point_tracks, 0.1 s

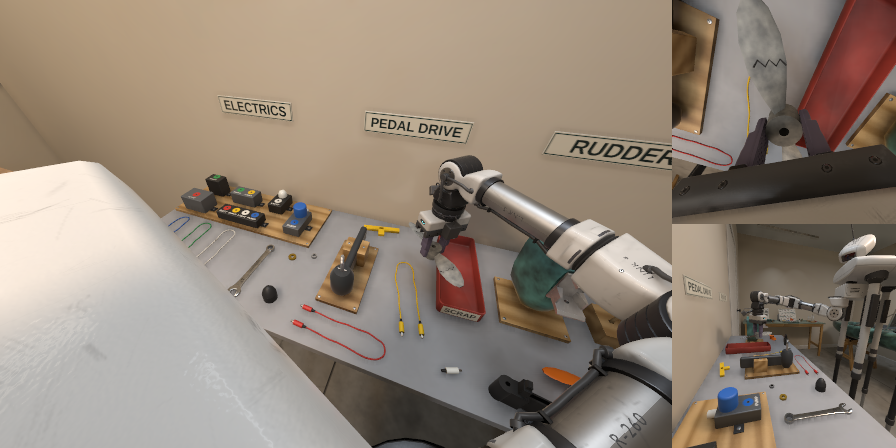R 256 68 647, 0 77 63, 97 -16 20, 39. Base. Camera 601, 0 -77 -64
0: (444.6, 212.4, 0.571)
1: (421.7, 250.7, 0.641)
2: (441.4, 246.6, 0.653)
base: (0.000, 0.000, 0.000)

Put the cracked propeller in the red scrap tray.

0: (458.6, 216.2, 0.587)
1: (441.2, 251.4, 0.663)
2: (448.2, 250.8, 0.664)
